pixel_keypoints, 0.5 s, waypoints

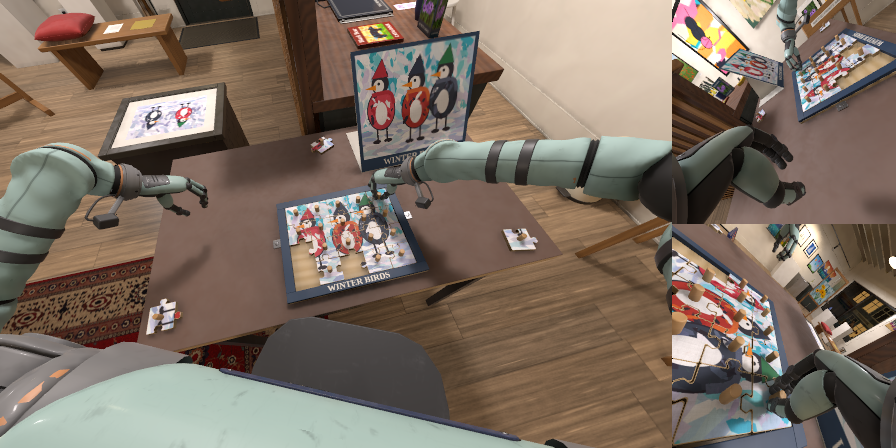R 118 -79 614, -3 44 90, -89 -41 17, 3, tips 13 29 104, 21 44 106, 5 47 106. L -329 -39 519, 4 50 87, -77 57 -29, 27, tips 13 -20 104, 20 -59 105, 5 -59 106. Camera 529, -4 -50 -87

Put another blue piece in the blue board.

R552412499547459498537452500t500496500i500504500m500504500 L320420500347483498369465502t500500500i500500500m500500500
